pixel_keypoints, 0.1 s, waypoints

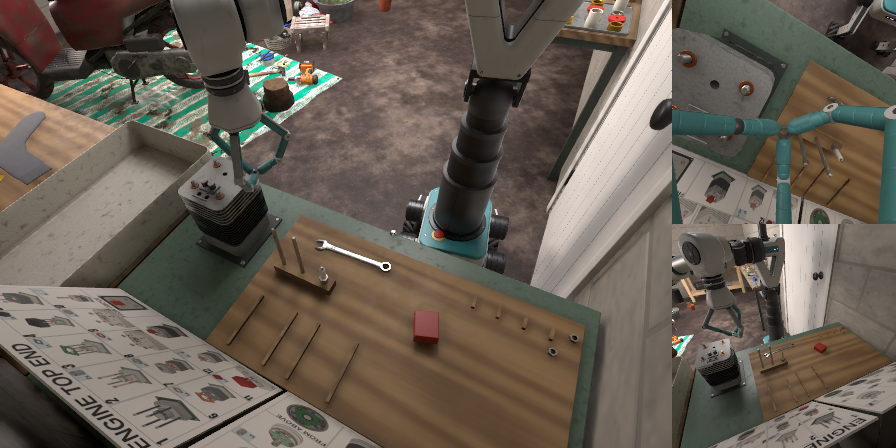R -148 -77 701, 7 62 78, 86 37 -37, 10, tips 0 -12 166, 10 5 167, -10 5 167. Base. Camera 662, -7 -62 -78

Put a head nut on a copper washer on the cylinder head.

R364346484382424483391428491t500502499i497499499m502499498 B500500500
